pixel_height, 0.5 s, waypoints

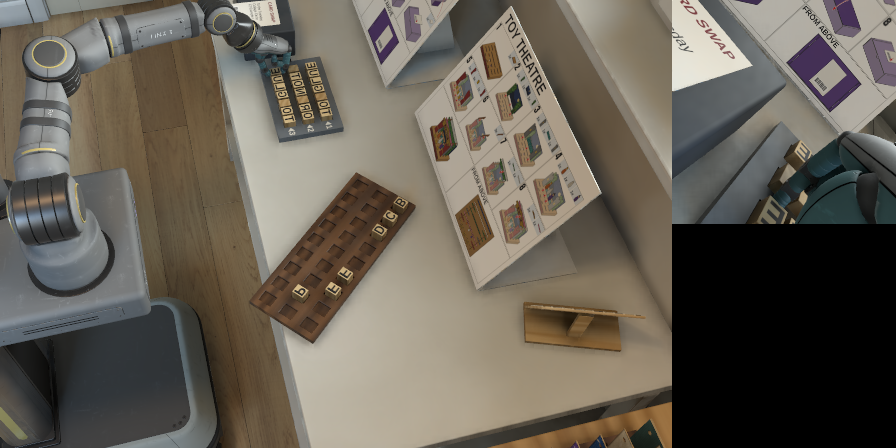R -87 1226 1169, 1 100 0, 97 -1 24, 9, tips 12 24 104, 13 54 105, 6 37 53. Base. Camera 1255, 3 84 54, 100 -3 0

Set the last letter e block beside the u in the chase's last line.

R275070027501500501502t500498500i500502500m500500500 B500500500
